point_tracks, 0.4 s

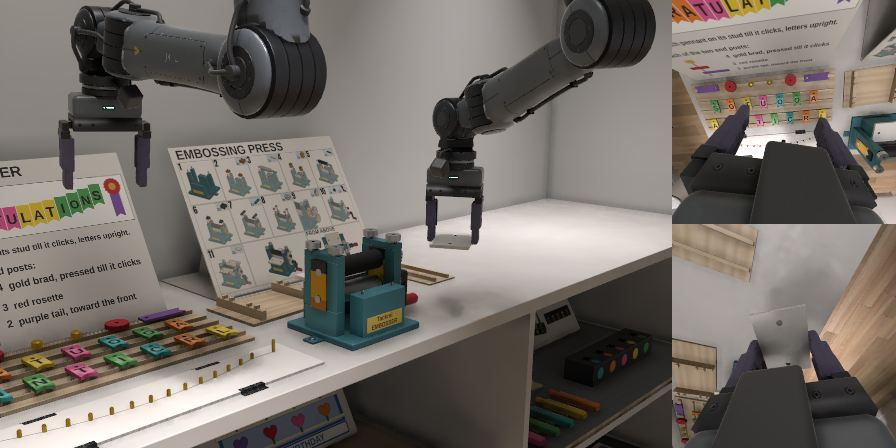R 210 20 1378, -1 98 20, 96 6 -27, 67. L -338 -67 1129, -8 96 27, 88 -6 46, 94. Base. Camera 413, 1 -98 -20
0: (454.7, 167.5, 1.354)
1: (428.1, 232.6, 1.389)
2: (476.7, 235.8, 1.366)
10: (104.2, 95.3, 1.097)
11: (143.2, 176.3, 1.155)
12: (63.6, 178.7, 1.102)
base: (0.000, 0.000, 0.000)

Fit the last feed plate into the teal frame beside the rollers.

0: (442.0, 136.7, 1.279)
1: (416.0, 204.7, 1.322)
2: (459.5, 209.9, 1.291)
10: (104.6, 95.3, 1.097)
11: (143.6, 176.4, 1.155)
12: (64.0, 178.7, 1.102)
